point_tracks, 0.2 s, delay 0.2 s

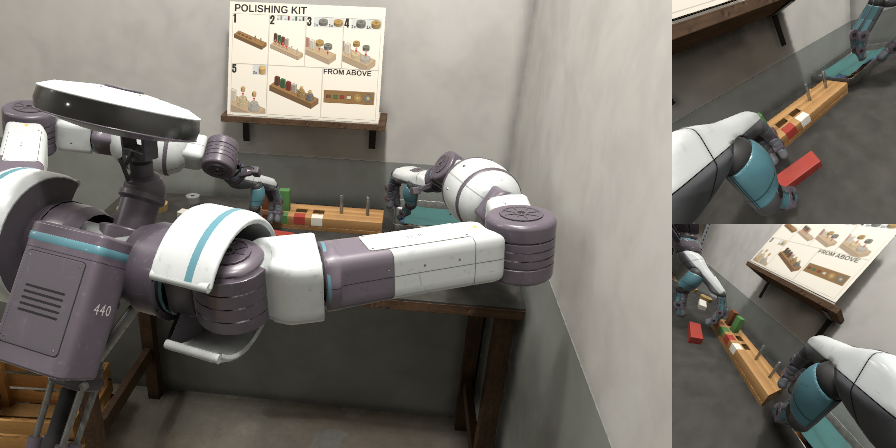R 163 -43 1686, -21 69 69, -43 -70 57, 25, tips 21 35 153, 30 80 155, 5 81 154. L -184 -7 1714, 13 92 38, -44 39 -81, 48, tips 22 -24 153, 30 -92 154, 6 -92 154. Base. Camera 1582, 3 -90 -43
0: (409.2, 173.4, 1.603)
1: (400.2, 212.7, 1.673)
2: (392.1, 201.2, 1.699)
3: (0.021, 0.035, 0.153)
4: (0.030, 0.080, 0.155)
5: (0.005, 0.081, 0.154)
10: (259.3, 178.8, 1.669)
11: (260.4, 225.4, 1.686)
12: (273.6, 215.7, 1.741)
13: (0.022, -0.024, 0.153)
14: (0.030, -0.092, 0.154)
15: (0.006, -0.092, 0.154)
base: (0.000, 0.000, 0.000)

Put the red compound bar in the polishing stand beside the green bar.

0: (409.1, 173.3, 1.603)
1: (400.2, 212.6, 1.673)
2: (392.1, 201.1, 1.699)
3: (0.021, 0.036, 0.153)
5: (0.006, 0.082, 0.154)
10: (255.9, 179.9, 1.677)
11: (261.3, 226.3, 1.690)
12: (271.5, 216.5, 1.748)
13: (0.022, -0.025, 0.153)
14: (0.030, -0.093, 0.154)
